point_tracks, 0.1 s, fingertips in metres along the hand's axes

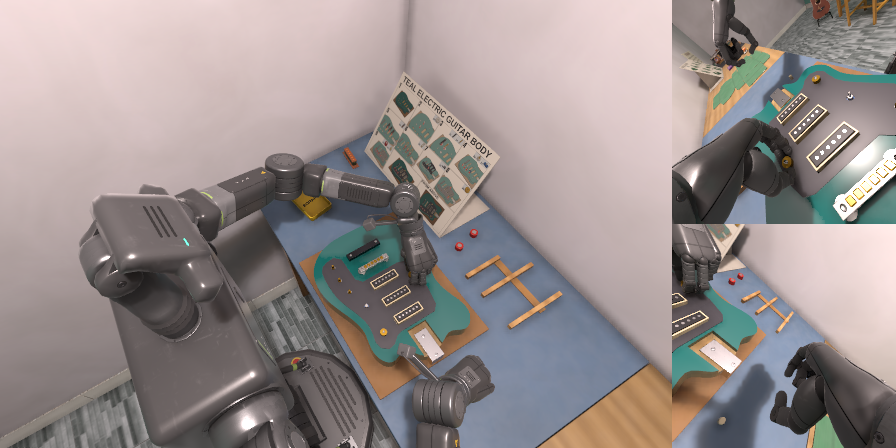R 262 335 870, 8 54 84, 81 -53 26, 12, tips 18 28 106, 17 66 107, 7 44 74, -10 40 66, -21 39 60. L 202 132 1090, 8 53 84, -32 -79 53, 18, tips 15 -31 123, 24 -64 125, 6 -64 125, -10 -40 65, -21 -39 58. Base. Camera 1890, -9 -54 -84
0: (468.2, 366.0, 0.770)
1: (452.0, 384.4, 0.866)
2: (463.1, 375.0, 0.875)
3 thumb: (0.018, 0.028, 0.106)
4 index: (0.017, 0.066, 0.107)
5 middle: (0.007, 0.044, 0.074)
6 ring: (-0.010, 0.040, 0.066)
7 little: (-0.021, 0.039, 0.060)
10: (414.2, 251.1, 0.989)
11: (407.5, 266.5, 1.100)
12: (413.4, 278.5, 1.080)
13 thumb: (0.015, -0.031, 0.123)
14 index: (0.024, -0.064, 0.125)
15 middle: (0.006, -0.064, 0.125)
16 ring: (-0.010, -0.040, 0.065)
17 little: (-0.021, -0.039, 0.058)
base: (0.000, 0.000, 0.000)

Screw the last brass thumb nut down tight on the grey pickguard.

0: (468.3, 366.1, 0.770)
1: (452.0, 384.5, 0.866)
2: (463.1, 375.1, 0.875)
6 ring: (-0.010, 0.041, 0.065)
7 little: (-0.021, 0.040, 0.059)
10: (413.8, 251.0, 0.990)
11: (405.4, 268.3, 1.098)
12: (415.3, 276.8, 1.083)
13 thumb: (0.015, -0.028, 0.124)
14 index: (0.024, -0.065, 0.126)
15 middle: (0.006, -0.066, 0.126)
16 ring: (-0.010, -0.040, 0.066)
17 little: (-0.021, -0.039, 0.059)
